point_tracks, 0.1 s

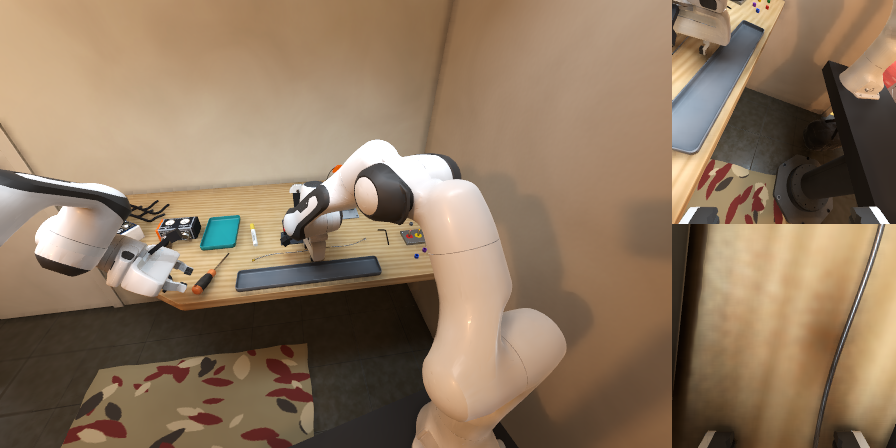R -99 102 1071, -11 82 57, -37 -56 74, 60. L -380 136 716, 81 44 39, 30 25 -92, 80. Camera 730, 0 -81 -59
0: (310.3, 224.1, 1.002)
1: (311.9, 257.2, 1.041)
2: (305.4, 243.6, 1.100)
10: (131.4, 258.2, 0.670)
11: (179.5, 286.2, 0.670)
12: (186.9, 269.1, 0.762)

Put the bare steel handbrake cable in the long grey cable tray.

0: (310.4, 224.0, 1.003)
1: (310.8, 254.8, 1.051)
2: (306.4, 245.5, 1.092)
10: (131.3, 258.3, 0.670)
11: (179.4, 286.2, 0.670)
12: (186.8, 269.1, 0.762)
